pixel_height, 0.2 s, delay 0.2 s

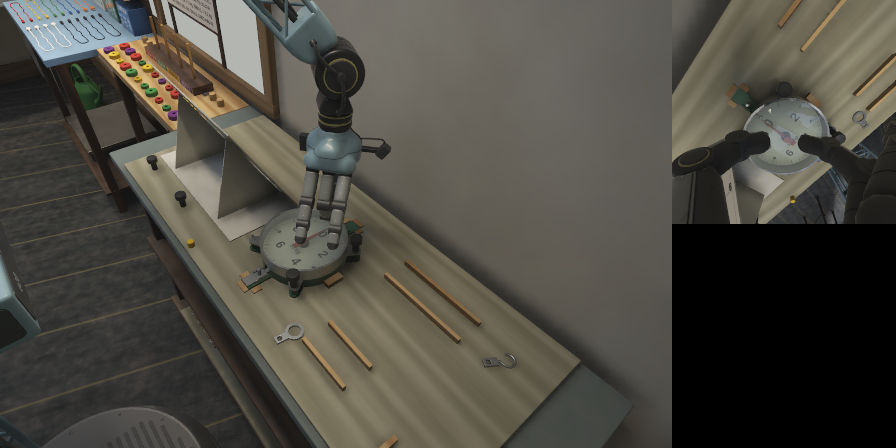R 1 573 655, -2 100 -9, -23 -10 -97, 33, tips 0 -29 158, 30 124 157, 0 27 160, -30 122 159. Camera 722, 1 69 72, 100 -1 0

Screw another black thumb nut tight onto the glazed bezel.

R301169220496421500499t500500500i500500500m500500500r500504497
